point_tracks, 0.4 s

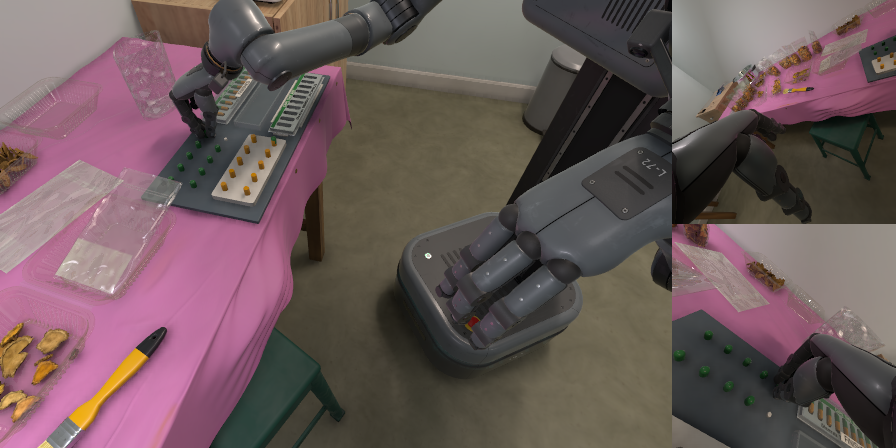R -248 -179 703, -1 62 79, -97 -20 14, 2, tips 16 37 125, 24 54 126, 6 55 125, -13 40 67. L 152 43 313, 0 62 78, 93 -29 24, 96, tips 17 13 122, 29 -106 123, 6 -107 125, -18 -107 121. Camera 1206, 1 -62 -78
0: (184.4, 68.5, 0.608)
1: (209.0, 129.5, 0.701)
2: (198.5, 127.5, 0.704)
3: (0.016, 0.037, 0.125)
4: (0.024, 0.054, 0.126)
5: (0.006, 0.055, 0.125)
6: (-0.013, 0.040, 0.067)
10: (594.0, 168.6, 0.219)
11: (569.4, 252.7, 0.326)
12: (457.0, 296.9, 0.299)
13: (0.017, 0.013, 0.122)
14: (0.029, -0.106, 0.123)
15: (0.006, -0.107, 0.125)
16: (-0.018, -0.107, 0.121)

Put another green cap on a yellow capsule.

0: (191.1, 54.4, 0.584)
1: (215.1, 119.3, 0.677)
2: (205.1, 117.5, 0.680)
3: (0.017, 0.042, 0.123)
4: (0.024, 0.053, 0.124)
5: (0.006, 0.055, 0.124)
6: (-0.013, 0.040, 0.063)
10: (593.9, 168.6, 0.219)
11: (569.3, 252.7, 0.326)
12: (456.9, 296.9, 0.299)
